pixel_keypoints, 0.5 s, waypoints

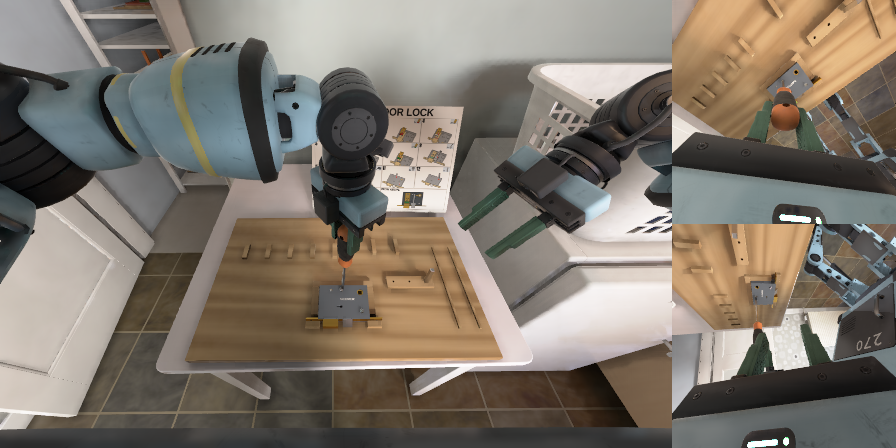R 212 17 348, -63 67 40, 35 70 -62, 46. L 16 25 402, 1 67 75, 60 59 -54, 32. Base. Head 0 48. Camera 1277, 0 -67 -74

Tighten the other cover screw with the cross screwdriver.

R725424503628493503659542503 L510442504501537511513514496 B500500500 E500500
